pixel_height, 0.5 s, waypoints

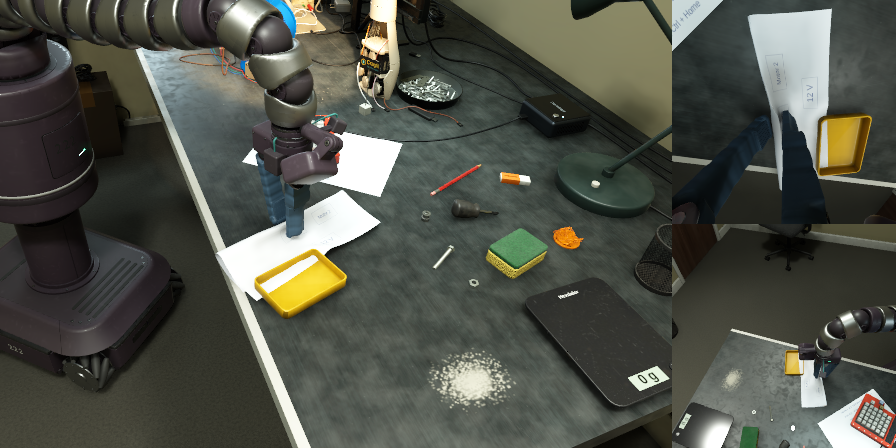R -20 689 795, 5 100 -4, 72 -6 -69, 21. Camera 713, 5 65 76, 100 -8 0

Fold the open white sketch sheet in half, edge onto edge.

R292225026495500495494
